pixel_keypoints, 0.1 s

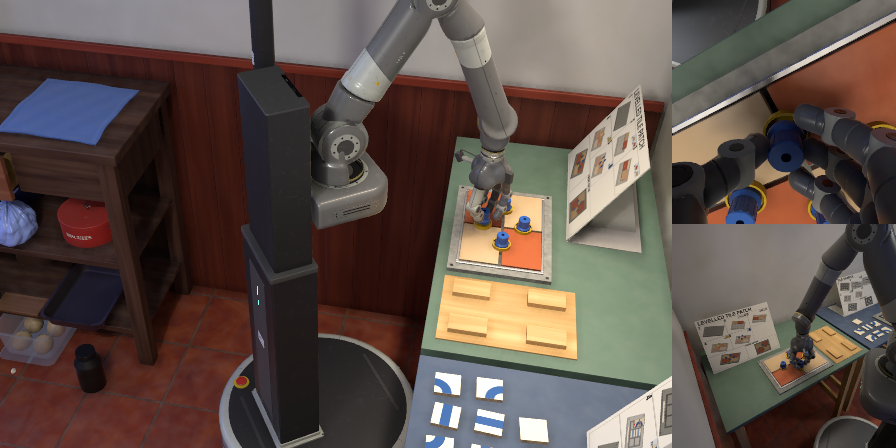R 390 -33 2154, 0 78 63, 67 -47 58, 24, tips 0 -23 176, 30 16 177, 0 24 178, -30 16 177. Base. Camera 1390, 1 -78 -63

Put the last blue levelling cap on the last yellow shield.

R651424500641482504650478496t500505498i500501500m500491498r500501500
